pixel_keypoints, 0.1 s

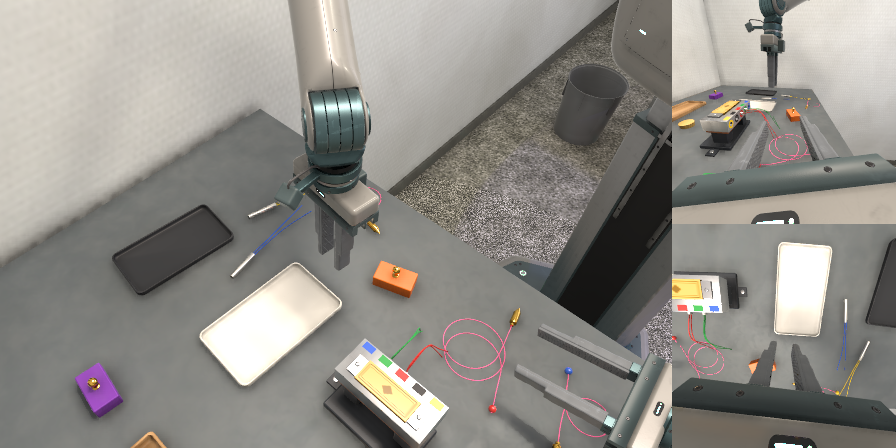R -3 45 830, -1 64 77, -64 -59 49, 28. L 276 179 736, -76 -37 53, 60 -71 36, 59. Base. Camera 797, 0 -63 -77

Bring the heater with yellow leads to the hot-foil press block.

R469423563479514557462487556 L788762500 B500500500
